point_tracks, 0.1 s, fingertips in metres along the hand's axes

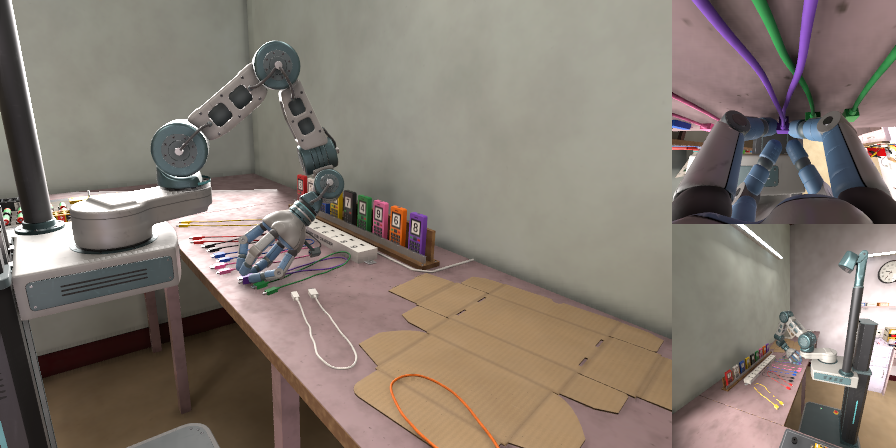R -193 103 971, -67 72 -16, -6 -27 -96, 21, tips 0 -23 157, 19 0 155, 0 17 156, -17 0 156. Base. Camera 416, 1 -95 -30
0: (284.8, 230.1, 0.990)
1: (249.4, 271.2, 0.990)
2: (244.8, 268.0, 0.951)
3 thumb: (0.000, -0.023, 0.157)
4 index: (0.019, 0.000, 0.155)
5 middle: (0.000, 0.017, 0.156)
6 ring: (-0.017, 0.000, 0.156)
base: (0.000, 0.000, 0.000)

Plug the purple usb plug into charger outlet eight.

0: (284.9, 231.8, 0.991)
1: (249.3, 272.6, 0.990)
2: (245.2, 269.9, 0.954)
3 thumb: (0.000, -0.021, 0.156)
4 index: (0.021, -0.001, 0.156)
